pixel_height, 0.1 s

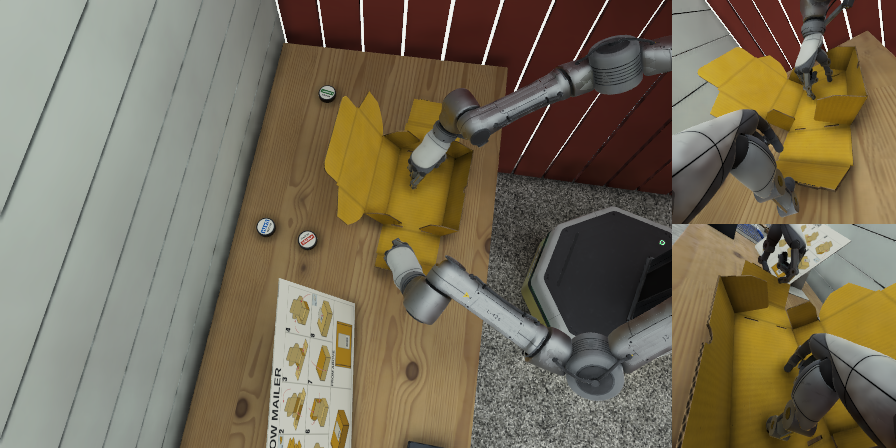R 147 1371 615, 0 100 0, -76 0 -65, 48, tips 11 7 133, 16 94 134, 7 47 80, -11 43 71. L 75 1320 353, -2 99 12, 39 12 -91, 25, tips 15 -21 122, 17 -79 123, 7 -47 80, -11 -43 71. Base. Camera 1388, -7 94 33, 100 7 0

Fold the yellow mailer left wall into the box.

R426176003500500499485t502513500i501490500m500501500r500500500 L405253077493504506483t502493499i500500500m500500500r500500500 B500500500
